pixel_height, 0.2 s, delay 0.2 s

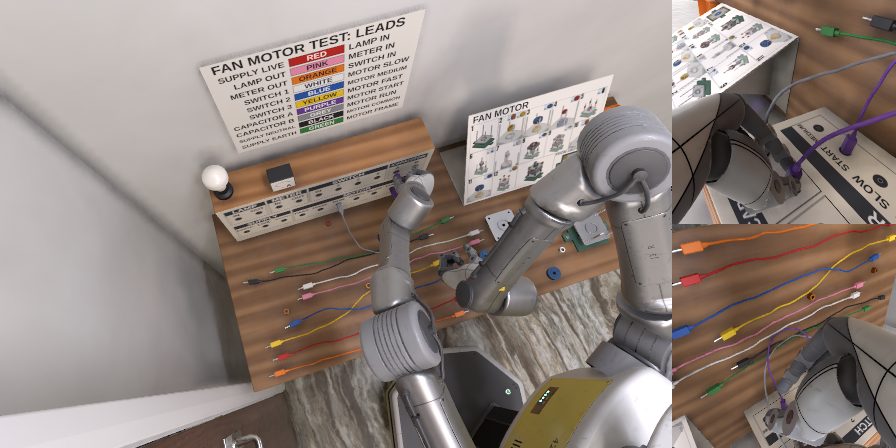R 292 976 271, 18 51 84, -73 64 -24, 9, tips 16 33 134, 17 69 136, 7 47 80, -11 43 71. L 164 1016 485, -44 63 64, -90 -33 -29, 0, tips 17 -41 134, 21 -62 135, 7 -49 68, -11 -46 60. Base. Camera 1187, -1 94 33, 100 1 0

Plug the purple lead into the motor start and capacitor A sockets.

R459251211500500500501t500500500i500500499m500500499r500500499 L398174171500500500500t503476490i501525488m500500500r500500500 B500500500
